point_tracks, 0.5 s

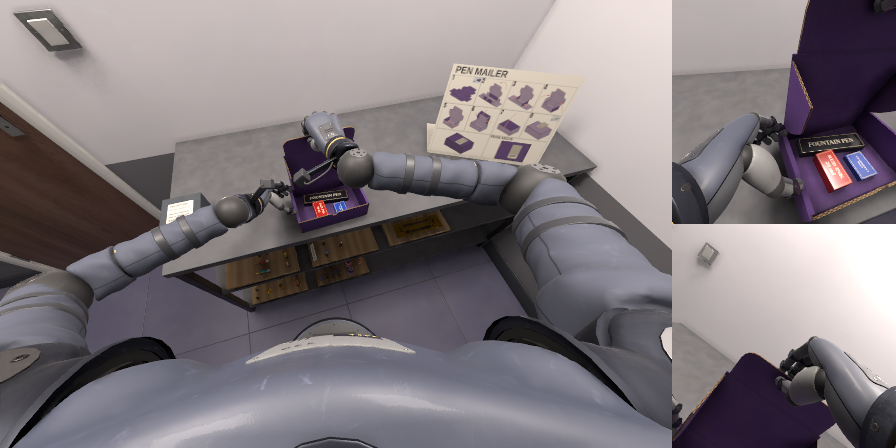R -67 -222 583, -29 -15 95, -34 -91 -24, 0, tips 16 43 122, 20 56 124, 2 53 125, -13 53 122, -28 55 109. L -146 -72 710, 59 24 77, 32 81 -50, 71, tips 16 -4 124, 23 -90 126, 4 -90 126, -13 -91 122, -27 -93 108. Base. Head -3 60. Camera 1460, 0 -50 -87
0: (319.8, 125.3, 0.470)
1: (310.8, 141.4, 0.586)
2: (308.0, 133.7, 0.581)
3: (0.016, 0.043, 0.122)
4: (0.020, 0.056, 0.124)
5: (0.002, 0.053, 0.125)
6: (-0.013, 0.053, 0.122)
7: (-0.028, 0.055, 0.109)
10: (256.5, 186.2, 0.617)
11: (292.2, 211.4, 0.688)
12: (285.9, 189.7, 0.732)
13: (0.016, -0.004, 0.124)
14: (0.023, -0.090, 0.126)
15: (0.004, -0.090, 0.126)
16: (-0.013, -0.091, 0.122)
17: (-0.027, -0.093, 0.108)
base: (0.000, 0.000, 0.000)
head: (-0.052, 1.053)

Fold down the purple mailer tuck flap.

0: (328.7, 160.7, 0.504)
1: (313.2, 153.1, 0.605)
2: (311.3, 145.8, 0.593)
3: (0.018, 0.068, 0.109)
4: (0.020, 0.042, 0.117)
5: (0.005, 0.038, 0.117)
6: (-0.012, 0.049, 0.120)
7: (-0.027, 0.052, 0.109)
10: (257.8, 187.8, 0.624)
11: (292.8, 212.9, 0.694)
12: (286.5, 191.5, 0.740)
13: (0.015, -0.004, 0.124)
14: (0.021, -0.090, 0.126)
17: (-0.028, -0.092, 0.108)
head: (-0.053, 1.052)
